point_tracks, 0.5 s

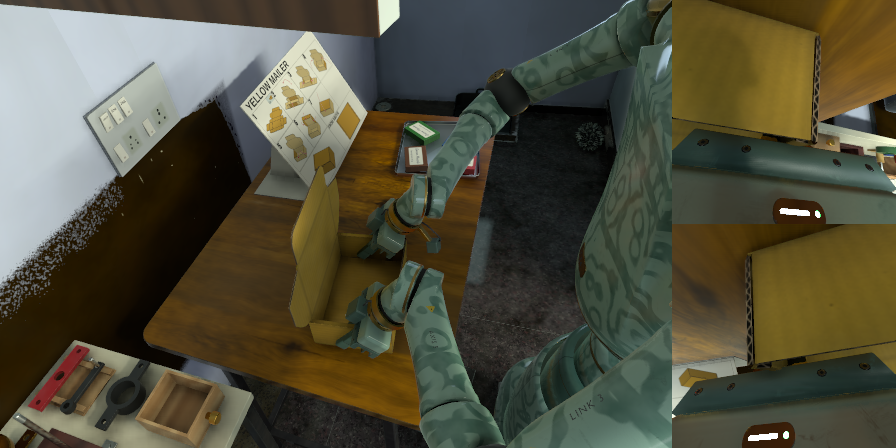R 61 56 945, -50 51 70, -22 71 -67, 10. L 16 207 799, -51 52 69, -22 70 -68, 9. Base. Camera 730, -13 -71 -70
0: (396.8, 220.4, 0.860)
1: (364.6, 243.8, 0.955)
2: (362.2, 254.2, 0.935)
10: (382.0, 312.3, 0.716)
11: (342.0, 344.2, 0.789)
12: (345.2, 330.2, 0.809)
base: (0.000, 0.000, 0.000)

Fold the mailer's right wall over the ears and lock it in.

0: (396.2, 213.6, 0.847)
1: (366.7, 234.5, 0.952)
2: (362.0, 254.5, 0.914)
10: (382.1, 304.8, 0.700)
11: (342.8, 345.9, 0.766)
12: (349.2, 319.5, 0.803)
